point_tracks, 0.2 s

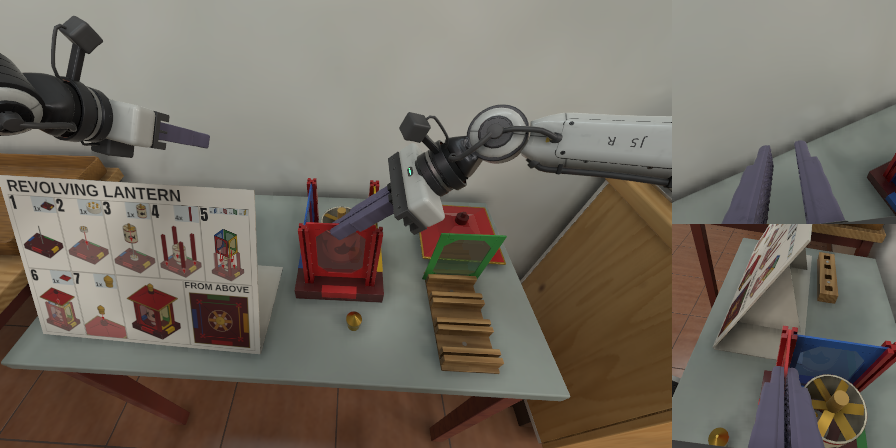R 7 8 486, -72 44 53, 6 -73 68, 2. L -253 -152 519, 28 -11 95, 93 26 -24, 24. Base. Head 0 47. Camera 551, 0 -69 -73
0: (399.9, 192.4, 0.422)
1: (339.1, 233.0, 0.479)
2: (339.7, 223.3, 0.494)
10: (129.0, 123.1, 0.404)
11: (203.4, 139.9, 0.514)
12: (183.3, 135.2, 0.524)
base: (0.000, 0.000, 0.000)
head: (0.003, 0.816)

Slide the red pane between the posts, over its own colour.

0: (399.1, 198.7, 0.431)
1: (339.6, 237.4, 0.488)
2: (340.2, 228.5, 0.502)
10: (129.1, 123.5, 0.405)
11: (203.4, 140.3, 0.514)
12: (183.3, 135.5, 0.524)
head: (0.001, 0.815)
